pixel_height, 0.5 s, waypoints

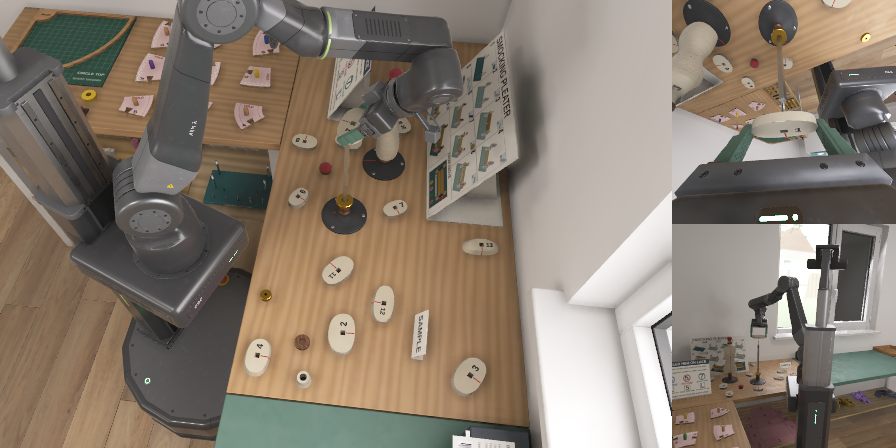R 48 757 725, -56 77 29, -46 0 -89, 89. Base. Camera 1096, 1 84 54, 100 -1 0

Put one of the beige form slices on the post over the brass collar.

R349122331500459501489 B500500500
